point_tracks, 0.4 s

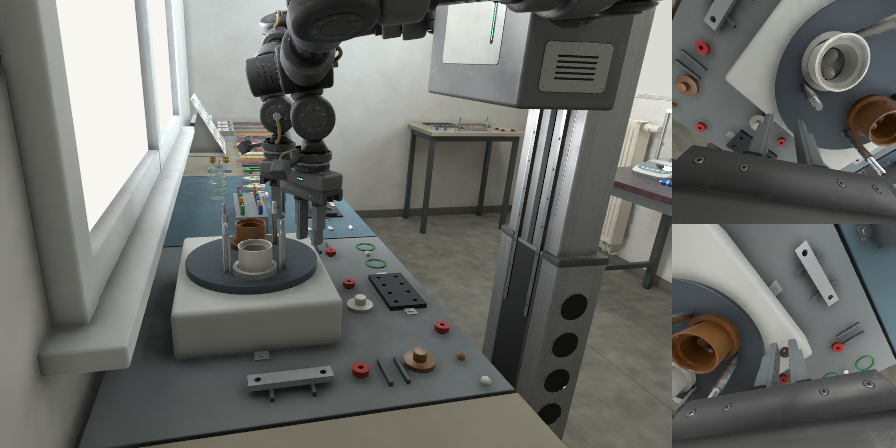R -124 -27 1014, -4 94 33, 19 -31 93, 13. L -47 20 832, -4 94 33, -71 -26 66, 29. Base. Camera 454, 4 -94 -33
0: (277.9, 155.9, 0.974)
1: (275.6, 212.8, 0.998)
2: (280.3, 208.3, 1.029)
10: (310.1, 168.1, 0.792)
11: (299.5, 230.3, 0.848)
12: (318.0, 238.0, 0.816)
base: (0.000, 0.000, 0.000)

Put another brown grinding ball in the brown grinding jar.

0: (257.5, 144.8, 0.890)
1: (254.4, 206.6, 0.918)
2: (262.6, 203.1, 0.942)
10: (357.5, 195.2, 0.753)
11: (345.2, 258.3, 0.811)
12: (363.2, 268.4, 0.773)
